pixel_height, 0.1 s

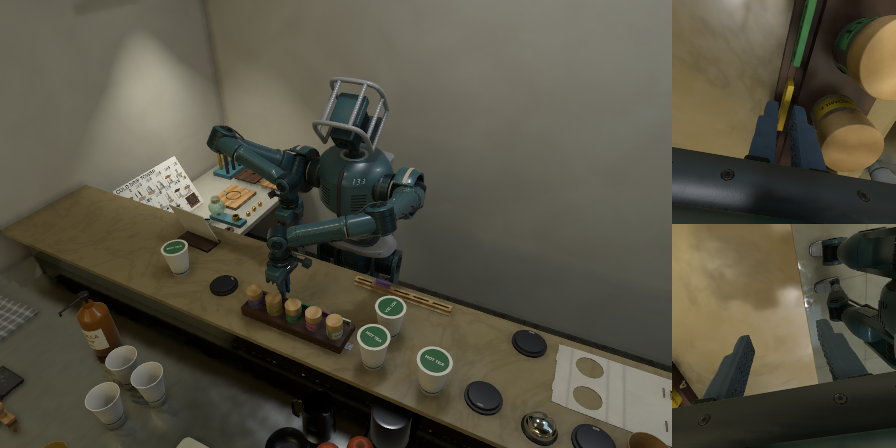R -177 952 1281, 0 100 0, 45 0 89, 60. L -183 993 1033, 1 100 0, -47 1 -89, 13. Base. Camera 1063, -1 58 81, 100 2 0

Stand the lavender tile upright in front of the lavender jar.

R291232111 L295281099500500500506 B500500500
